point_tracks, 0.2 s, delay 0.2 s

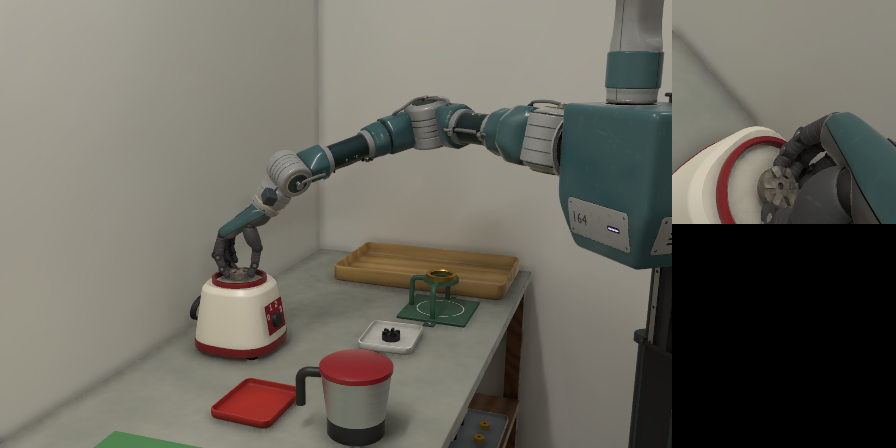R -193 94 1429, 2 97 23, -99 -1 12, 31, tips 15 23 124, 21 70 125, 4 69 125, -12 63 122, -27 66 109. Base. Camera 579, 0 -97 -23
0: (235.3, 211.2, 1.401)
1: (250.6, 270.2, 1.426)
2: (225.8, 269.7, 1.432)
3: (0.015, 0.023, 0.124)
4: (0.021, 0.070, 0.125)
5: (0.004, 0.069, 0.125)
6: (-0.012, 0.063, 0.122)
7: (-0.027, 0.066, 0.109)
base: (0.000, 0.000, 0.000)

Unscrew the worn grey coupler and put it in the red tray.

0: (235.2, 211.2, 1.401)
1: (247.1, 269.4, 1.431)
2: (228.8, 270.4, 1.426)
3: (0.016, 0.038, 0.121)
4: (0.021, 0.061, 0.123)
5: (0.005, 0.065, 0.124)
